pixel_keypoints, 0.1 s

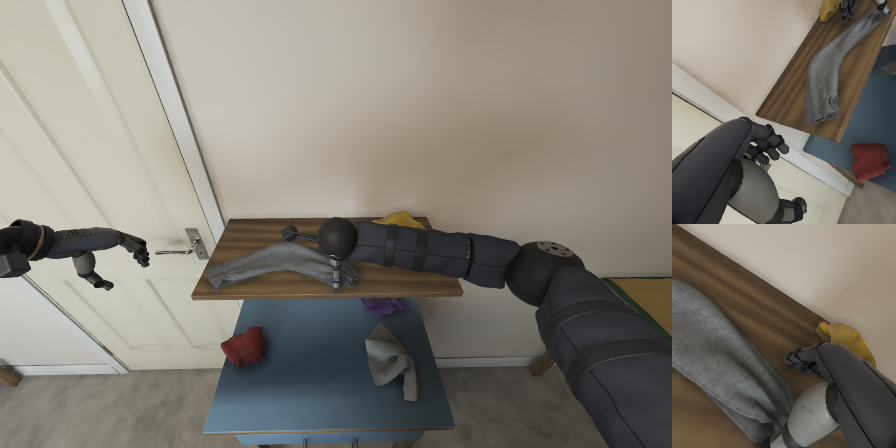R 15 110 662, 1 78 63, 24 -61 76, 96, tips 15 -12 123, 21 106 124, 4 107 126, -13 106 122, -28 102 104. L -440 101 543, 5 74 67, -56 58 -60, 55, tips 15 -12 124, 21 -82 125, 4 -82 125, -13 -83 122, -27 -84 109. Base. Head 0 38. Camera 1639, 0 -79 -62

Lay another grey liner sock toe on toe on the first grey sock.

R505514506499591511510545501t500500500i500500500m500500500r500500500l499503498 L250508500269591497309552503t500500500i500499500m500500500r500499500l500500500 B500500500 E500500
